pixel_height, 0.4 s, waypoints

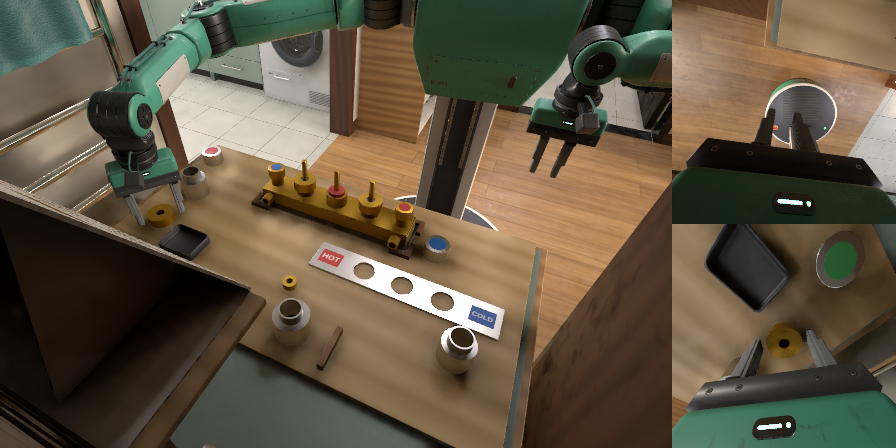R -339 527 571, 0 100 -1, -87 0 -49, 65. L 399 442 609, 0 100 0, -90 0 43, 26. Camera 560, 1 70 72, 100 -1 0

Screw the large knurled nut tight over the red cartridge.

R159211032500500500478 L544166118
